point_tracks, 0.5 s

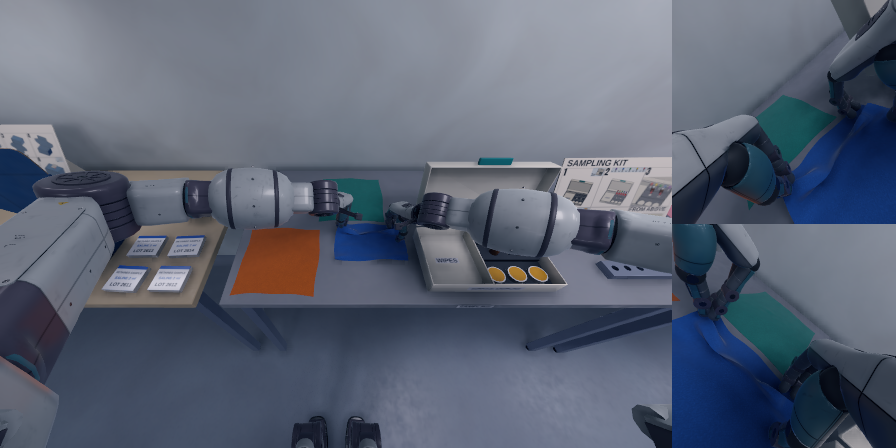R 218 26 829, 0 64 77, -22 -75 63, 45, tips 21 25 153, 30 90 154, 6 90 154. L 22 -5 817, 0 63 77, -30 74 -60, 0, tips 20 -52 153, 30 -62 155, 5 -60 154. Base. Head 0 50. Camera 672, 0 -64 -77
0: (401.1, 207.5, 0.737)
1: (397.3, 236.8, 0.809)
2: (390.6, 223.4, 0.849)
3: (0.021, 0.025, 0.153)
4: (0.030, 0.090, 0.154)
5: (0.006, 0.090, 0.154)
10: (341.8, 197.8, 0.724)
11: (340.4, 223.5, 0.811)
12: (341.9, 219.5, 0.823)
13: (0.020, -0.052, 0.153)
14: (0.030, -0.062, 0.155)
15: (0.005, -0.060, 0.154)
base: (0.000, 0.000, 0.000)
head: (0.000, 0.873)

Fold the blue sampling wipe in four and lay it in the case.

0: (400.9, 208.5, 0.739)
1: (397.1, 237.6, 0.812)
2: (390.5, 224.3, 0.852)
3: (0.021, 0.026, 0.153)
4: (0.030, 0.091, 0.154)
5: (0.006, 0.091, 0.155)
10: (341.8, 197.9, 0.724)
11: (340.3, 223.6, 0.811)
12: (341.9, 219.5, 0.823)
13: (0.025, -0.083, 0.140)
14: (0.028, -0.041, 0.145)
15: (0.007, -0.051, 0.149)
head: (-0.002, 0.873)
